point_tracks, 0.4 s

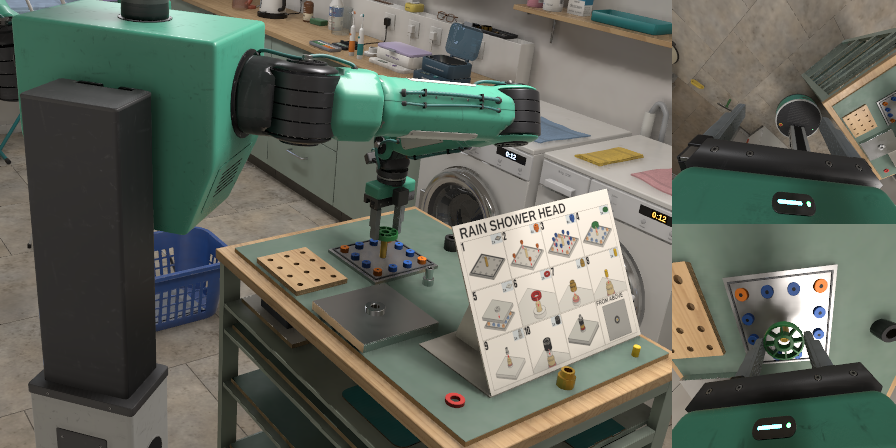R 112 15 1824, -7 91 41, 78 -20 60, 57. L -437 -393 1858, -7 91 41, 96 17 -22, 110. Base. Camera 837, 7 -91 -41
0: (390.1, 180.0, 1.775)
1: (371.9, 233.3, 1.801)
2: (397.2, 226.1, 1.847)
10: (143.3, -2.0, 1.810)
11: (170.6, 55.1, 1.844)
12: (119.0, 48.0, 1.872)
base: (0.000, 0.000, 0.000)

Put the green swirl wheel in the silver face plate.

0: (389.9, 182.4, 1.779)
1: (370.2, 233.8, 1.812)
2: (398.4, 230.2, 1.842)
10: (143.3, -1.9, 1.810)
11: (170.6, 55.2, 1.845)
12: (119.0, 48.1, 1.873)
